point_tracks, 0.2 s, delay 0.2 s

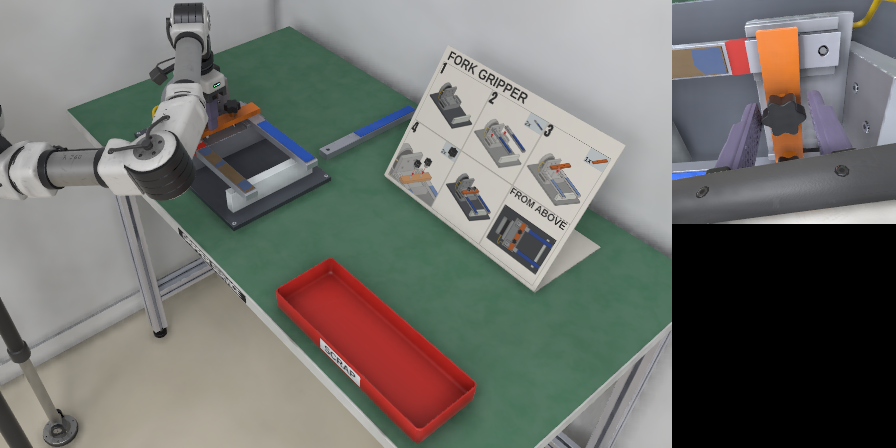R -278 -223 1492, -1 73 68, -74 -46 49, 43. Base. Camera 949, 0 -73 -68
0: (196.6, 67.8, 1.411)
1: (213.5, 123.6, 1.477)
2: (194.2, 112.1, 1.508)
base: (0.000, 0.000, 0.000)

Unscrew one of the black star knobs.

0: (196.1, 67.7, 1.410)
1: (200.0, 126.3, 1.469)
2: (206.9, 109.5, 1.515)
